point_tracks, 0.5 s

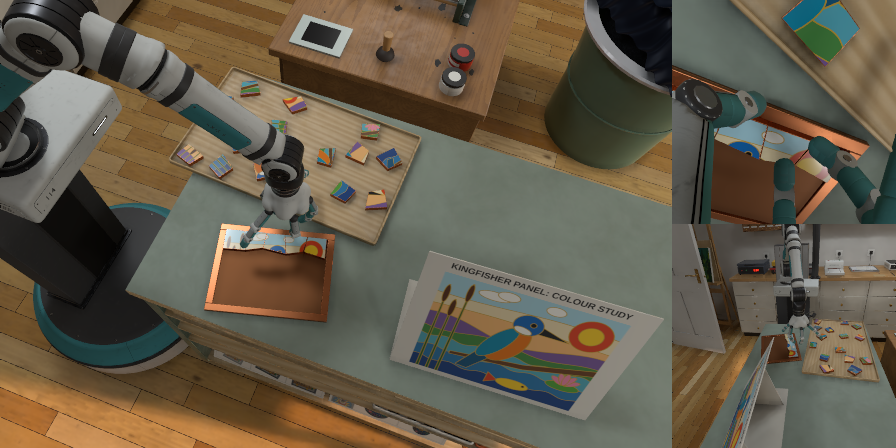R -108 -13 1167, -4 43 90, 82 53 -22, 47, tips 0 -35 147, 112 -36 129, 17 23 147, -18 25 147, -112 -36 129. Base. Camera 1113, 4 -43 -90
0: (285.4, 191.7, 1.058)
1: (276.2, 209.6, 1.174)
2: (299.6, 225.0, 1.159)
3: (0.000, -0.035, 0.147)
4: (0.112, -0.036, 0.129)
5: (0.017, 0.023, 0.147)
6: (-0.018, 0.025, 0.147)
7: (-0.112, -0.036, 0.129)
base: (0.000, 0.000, 0.000)

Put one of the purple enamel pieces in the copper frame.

0: (230.2, 154.3, 1.092)
1: (235.7, 170.5, 1.214)
2: (238.9, 194.7, 1.186)
4: (0.112, -0.036, 0.130)
6: (-0.018, 0.026, 0.147)
